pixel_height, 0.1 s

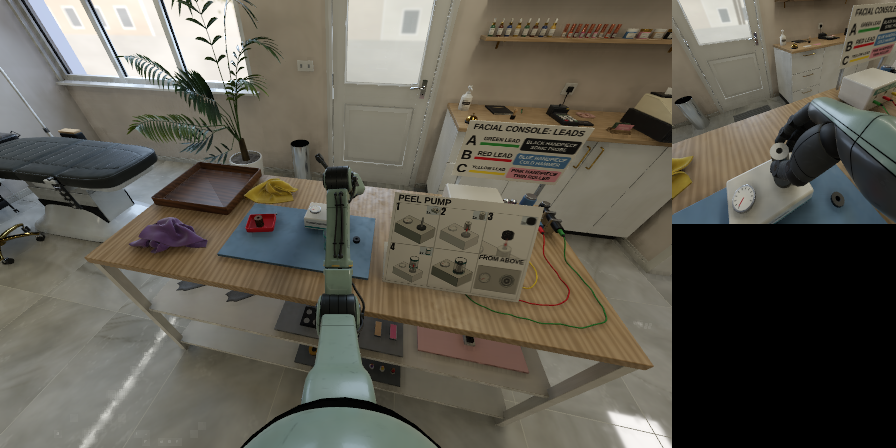R 10 514 758, -39 79 48, 81 4 58, 25, tips 20 32 149, 31 76 151, 8 76 150, -14 51 67. Camera 691, 0 66 75, 100 0 0

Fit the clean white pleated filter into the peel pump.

R338194165500500500485t502514497i499493498m500495499r500499500
